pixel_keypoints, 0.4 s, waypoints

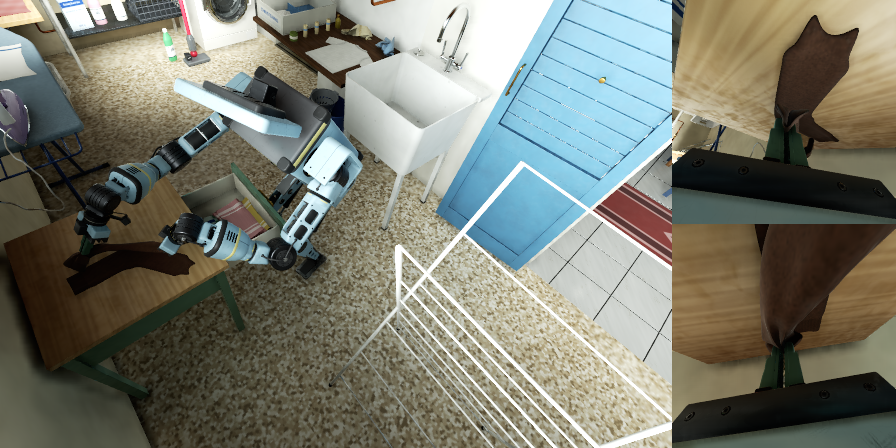R -827 85 1089, -52 79 32, 71 61 -34, 4. L -583 70 1128, -69 28 67, -25 78 -58, 3. Base. Camera 1806, 10 -58 -81

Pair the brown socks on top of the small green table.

R263501497251542495254546498 L345523496331538499333533494 B500500500
